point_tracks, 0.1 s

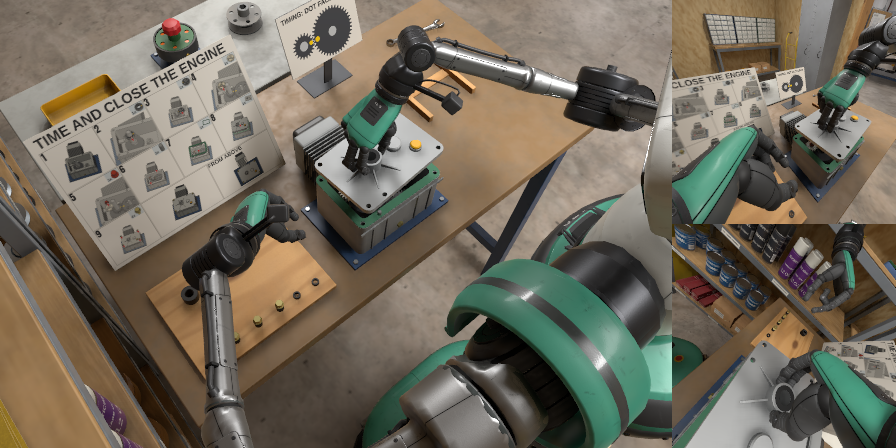R 65 -119 1050, 3 42 91, -74 62 -26, 33, tips 13 22 124, 24 69 125, 6 72 125, -11 43 56, -22 41 51. L -66 1 931, 58 23 78, 33 81 -48, 10, tips 15 -29 125, 15 -64 126, 7 -43 74, -10 -40 66, -21 -39 59. Base. Camera 1926, 0 -50 -87
0: (372.3, 119.3, 0.941)
1: (381.1, 148.9, 1.056)
2: (360.1, 166.2, 1.043)
3: (0.013, 0.022, 0.124)
4: (0.024, 0.069, 0.125)
5: (0.006, 0.072, 0.125)
6: (-0.011, 0.043, 0.056)
7: (-0.022, 0.041, 0.051)
10: (241.6, 204.6, 0.837)
11: (296.9, 231.2, 0.924)
12: (291.6, 216.2, 0.938)
13: (0.015, -0.029, 0.125)
14: (0.015, -0.064, 0.126)
15: (0.007, -0.043, 0.074)
16: (-0.010, -0.040, 0.066)
17: (-0.021, -0.039, 0.059)
base: (0.000, 0.000, 0.000)

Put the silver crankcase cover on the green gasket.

0: (372.0, 121.4, 0.943)
1: (378.1, 152.7, 1.057)
2: (363.0, 165.2, 1.047)
3: (0.017, 0.057, 0.111)
4: (0.022, 0.052, 0.120)
5: (0.006, 0.053, 0.119)
6: (-0.011, 0.043, 0.055)
10: (241.9, 204.9, 0.837)
11: (297.2, 231.5, 0.923)
12: (291.8, 216.4, 0.938)
